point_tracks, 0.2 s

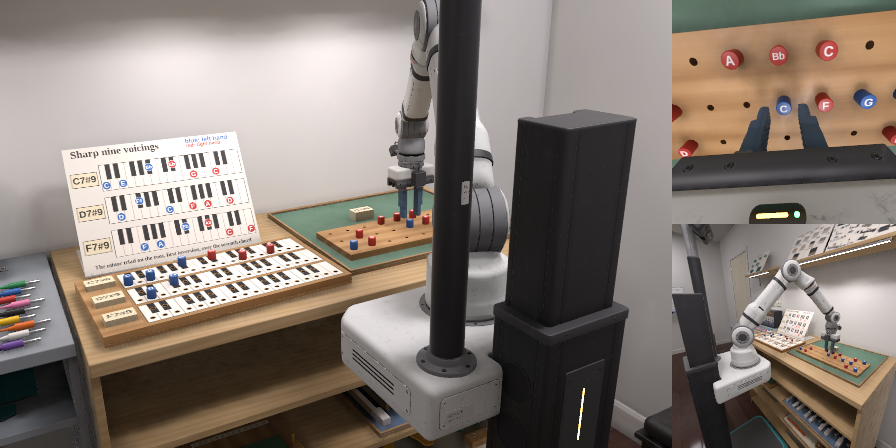R 190 -31 1669, 2 95 32, 88 -17 44, 31. Base. Camera 586, -2 -94 -33
0: (409.9, 164.9, 1.631)
1: (400.8, 212.3, 1.657)
2: (417.5, 209.1, 1.680)
base: (0.000, 0.000, 0.000)

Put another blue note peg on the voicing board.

0: (409.4, 168.5, 1.634)
1: (400.4, 215.7, 1.661)
2: (417.0, 212.5, 1.683)
base: (0.000, 0.000, -0.001)
